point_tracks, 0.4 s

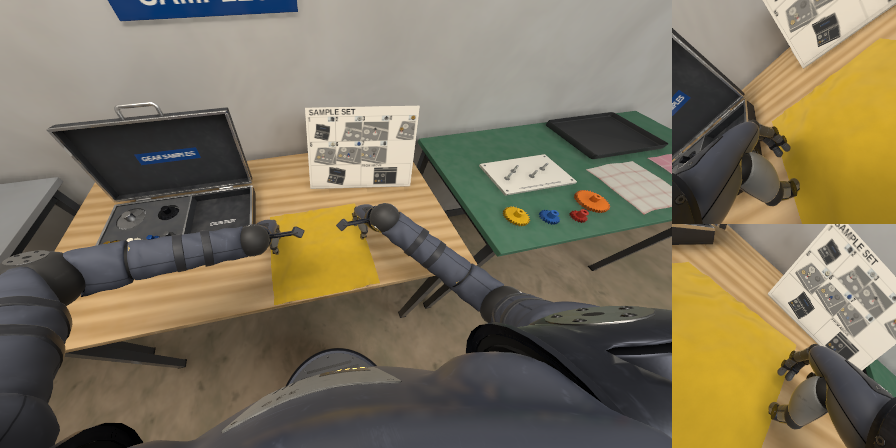R 82 18 763, 0 58 81, -20 -80 57, 40, tips 15 19 125, 24 75 125, 6 75 125, -10 41 66, -21 39 60. L -195 64 730, 0 58 82, 21 80 -57, 41, tips 15 -19 124, 24 -75 125, 6 -74 125, -10 -40 66, -21 -39 60. Base. Head -13 54. Camera 681, 0 -58 -81
0: (362.8, 205.6, 0.666)
1: (361.5, 235.6, 0.746)
2: (356.9, 221.3, 0.781)
3: (0.015, 0.019, 0.125)
4: (0.024, 0.075, 0.125)
5: (0.006, 0.075, 0.125)
6: (-0.010, 0.041, 0.066)
7: (-0.021, 0.039, 0.060)
10: (265.7, 221.1, 0.632)
11: (275.6, 250.7, 0.713)
12: (274.6, 234.9, 0.747)
13: (0.015, -0.019, 0.124)
14: (0.024, -0.075, 0.125)
15: (0.006, -0.074, 0.125)
16: (-0.010, -0.040, 0.066)
17: (-0.021, -0.039, 0.060)
base: (0.000, 0.000, 0.000)
head: (-0.219, 0.950)

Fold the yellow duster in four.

0: (361.5, 214.9, 0.689)
1: (360.8, 243.0, 0.769)
2: (356.1, 228.8, 0.803)
3: (0.015, 0.019, 0.124)
6: (-0.010, 0.041, 0.065)
7: (-0.021, 0.039, 0.059)
10: (268.1, 231.1, 0.653)
11: (277.5, 258.8, 0.734)
12: (276.3, 243.0, 0.769)
13: (0.015, -0.018, 0.124)
16: (-0.010, -0.040, 0.065)
